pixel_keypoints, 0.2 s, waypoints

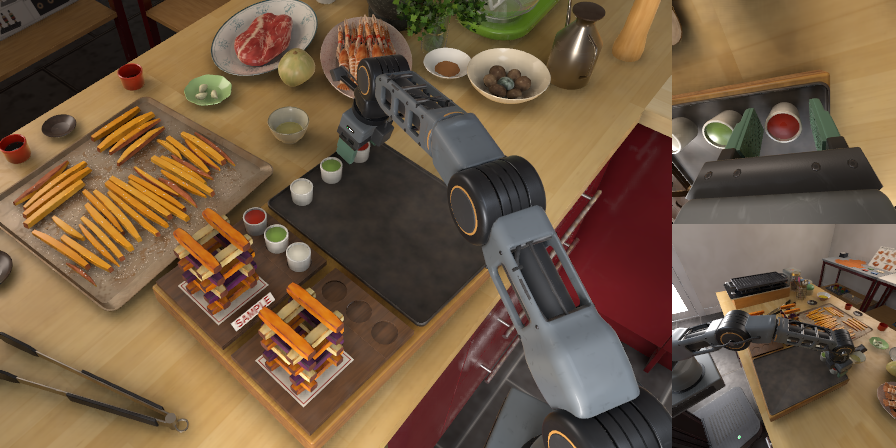R 42 -151 1218, -19 47 86, 69 -56 45, 58. Camera 930, -1 -63 -78

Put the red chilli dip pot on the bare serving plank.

R536320500511390504531368496
